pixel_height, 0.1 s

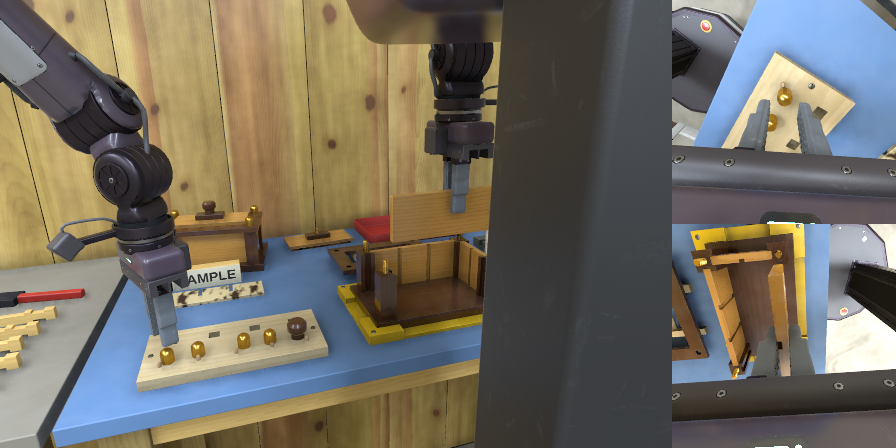R 172 162 615, 0 100 0, 25 0 -97, 9. L -239 287 491, 1 100 0, -66 0 75, 27. Base. Camera 351, -1 29 96, 100 4 0

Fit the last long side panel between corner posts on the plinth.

R453218164500500500491 L163329064 B500500500
